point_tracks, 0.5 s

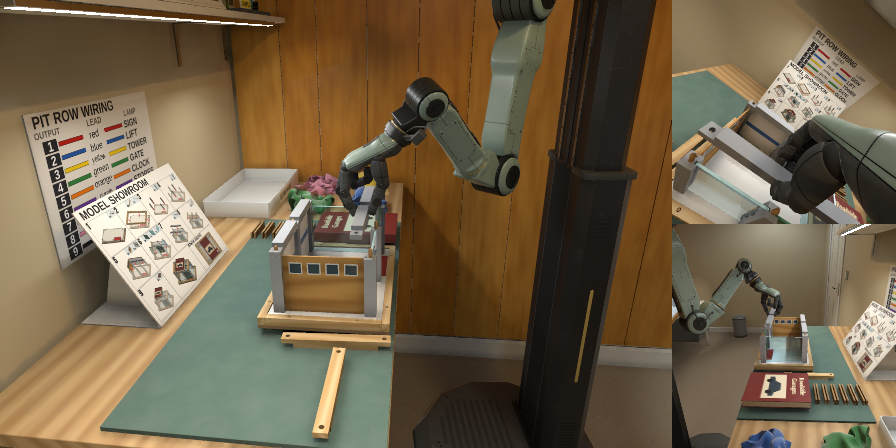R 57 -37 1061, 0 93 37, -99 -6 15, 18, tips 19 36 148, 30 73 150, 8 73 150, -14 51 68. Base. Camera 581, -3 -93 -36
0: (362.5, 152.0, 1.017)
1: (369.9, 206.6, 1.058)
2: (352.6, 205.6, 1.064)
3: (0.019, 0.036, 0.148)
4: (0.030, 0.073, 0.150)
5: (0.008, 0.073, 0.150)
6: (-0.014, 0.051, 0.068)
base: (0.000, 0.000, 0.000)

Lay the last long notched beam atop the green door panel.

0: (374.4, 160.2, 1.019)
1: (378.5, 214.1, 1.062)
2: (368.0, 213.6, 1.066)
3: (0.023, 0.064, 0.139)
4: (0.029, 0.057, 0.144)
5: (0.007, 0.060, 0.144)
6: (-0.013, 0.050, 0.068)
